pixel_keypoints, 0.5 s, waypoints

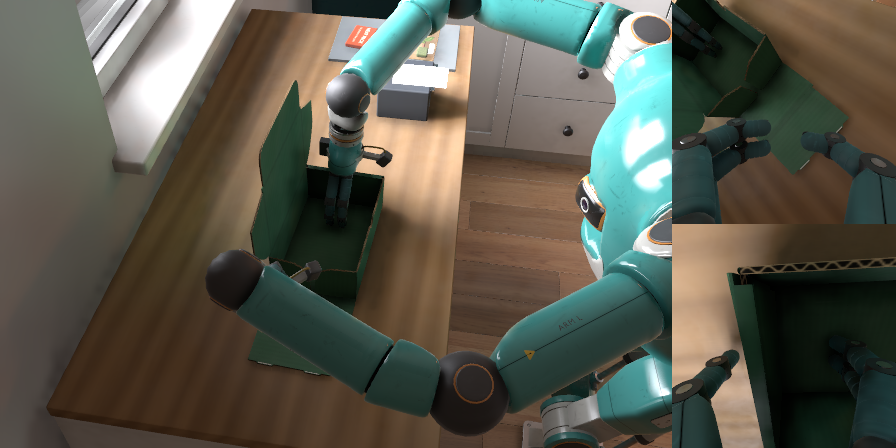R 14 -49 1364, -3 69 73, -23 70 -67, 100, tips 0 -59 146, 12 57 147, -12 58 147. L -65 132 1094, 24 28 93, 42 83 -36, 28, tips 0 25 128, 12 -20 130, -12 -20 130. Base. Camera 951, -1 -71 -71

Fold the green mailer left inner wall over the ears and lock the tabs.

R508397504514432506499503506t500500500i500507499m500500500 L438613516446695496453648507t500499501i500497501m500497501 B500500500
